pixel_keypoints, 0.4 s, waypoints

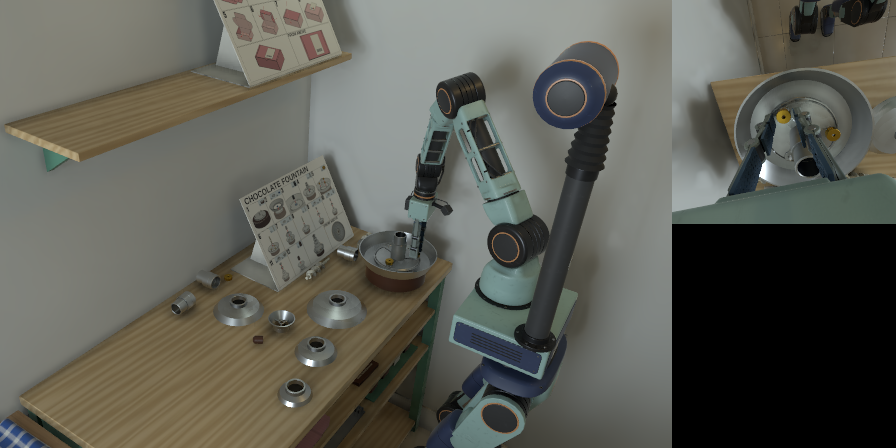R 248 75 1923, -6 86 50, -42 43 -80, 33. Base. Camera 1897, 6 -87 -50

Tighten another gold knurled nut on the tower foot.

R587480497577525497587537498 B500500500
